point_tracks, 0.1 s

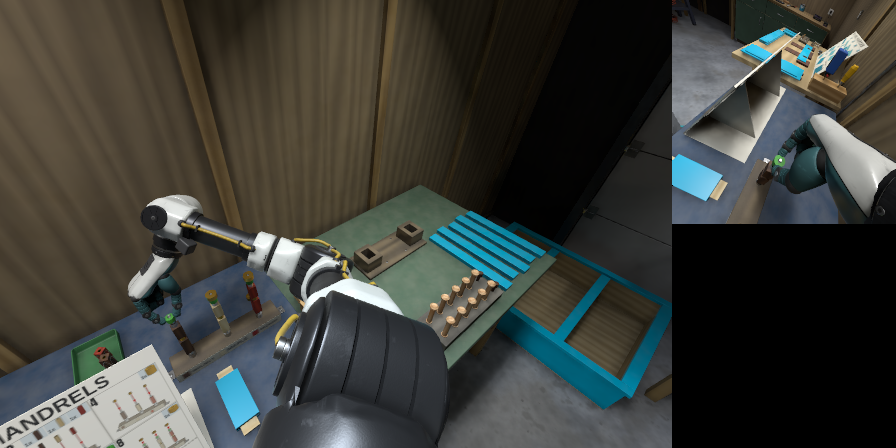R -356 194 638, 16 87 46, -79 40 -47, 5, tips 15 31 124, 16 59 126, 7 44 66, -10 41 59, -22 40 53. Base. Head -79 40. Camera 1559, 0 -77 -64
0: (140.1, 269.5, 0.582)
1: (172.5, 311.7, 0.644)
2: (159.9, 318.2, 0.632)
3: (0.015, 0.031, 0.124)
4: (0.016, 0.059, 0.126)
5: (0.007, 0.044, 0.066)
6: (-0.010, 0.041, 0.059)
7: (-0.022, 0.040, 0.053)
base: (0.000, 0.000, 0.000)
head: (-1.370, 0.694)

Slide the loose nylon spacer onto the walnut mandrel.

0: (140.6, 270.5, 0.583)
1: (171.5, 313.2, 0.644)
2: (161.6, 318.3, 0.634)
3: (0.016, 0.037, 0.122)
4: (0.017, 0.053, 0.124)
6: (-0.010, 0.041, 0.060)
7: (-0.021, 0.040, 0.053)
head: (-1.368, 0.694)
